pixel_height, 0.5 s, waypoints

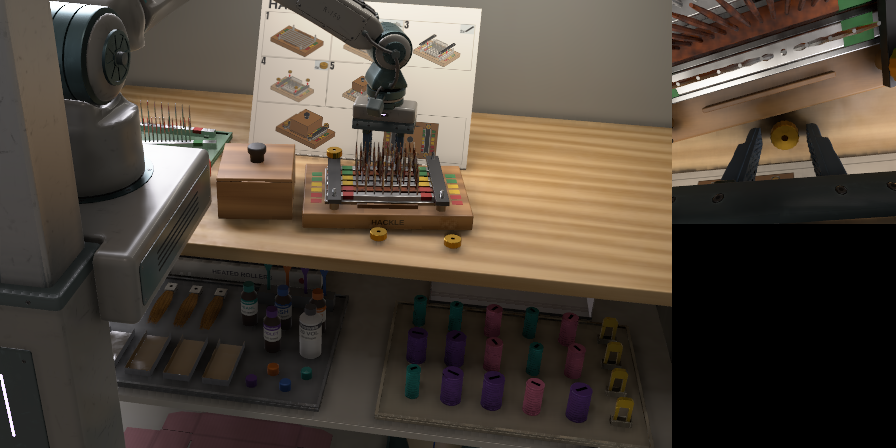R 99 699 1462, 0 100 0, -98 0 18, 44. Base. Camera 716, 1 49 87, 100 -2 0

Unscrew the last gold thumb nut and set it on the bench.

R381142059500579500500 B500500500
